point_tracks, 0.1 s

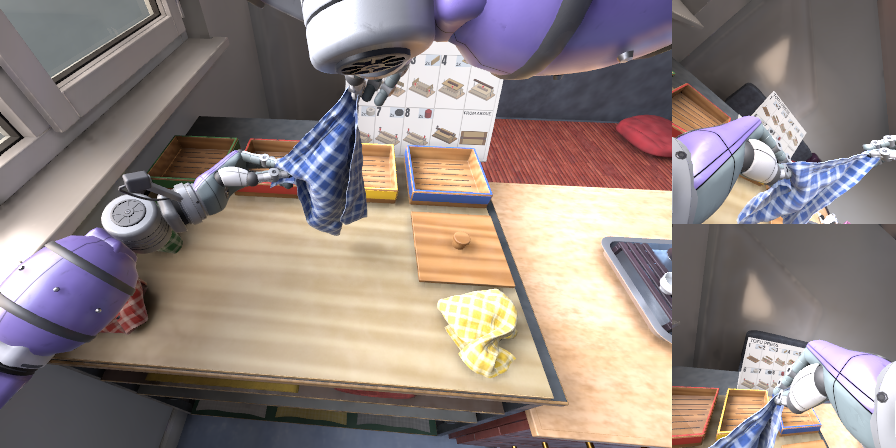R 31 -170 366, -11 24 97, 49 -83 26, 0, tips 15 42 124, 22 50 126, 4 47 125, -13 47 122. L -83 -83 471, 100 3 0, -2 76 -65, 0, tips 14 -46 124, 22 -51 126, 6 -52 127, -13 -47 122. Base. Head 0 50. Camera 540, 0 -64 -77
0: (386.9, -8.8, 0.250)
1: (356.0, 92.9, 0.363)
2: (363.5, 81.6, 0.368)
3: (0.015, 0.042, 0.124)
4: (0.022, 0.050, 0.126)
5: (0.004, 0.047, 0.125)
6: (-0.013, 0.047, 0.122)
10: (209.6, 169.4, 0.471)
11: (282.8, 175.4, 0.464)
12: (284.5, 167.3, 0.477)
13: (0.014, -0.046, 0.124)
14: (0.022, -0.051, 0.126)
15: (0.006, -0.052, 0.127)
16: (-0.013, -0.047, 0.122)
base: (0.000, 0.000, 0.000)
head: (0.002, 0.872)

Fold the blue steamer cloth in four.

0: (390.6, 0.4, 0.254)
1: (357.4, 99.8, 0.366)
2: (364.3, 88.4, 0.372)
3: (0.022, 0.082, 0.099)
4: (0.018, 0.024, 0.111)
5: (0.006, 0.034, 0.117)
10: (207.2, 160.2, 0.477)
11: (276.0, 174.0, 0.459)
12: (279.8, 166.1, 0.472)
13: (0.021, -0.086, 0.099)
14: (0.018, -0.024, 0.111)
15: (0.005, -0.037, 0.118)
head: (0.001, 0.872)
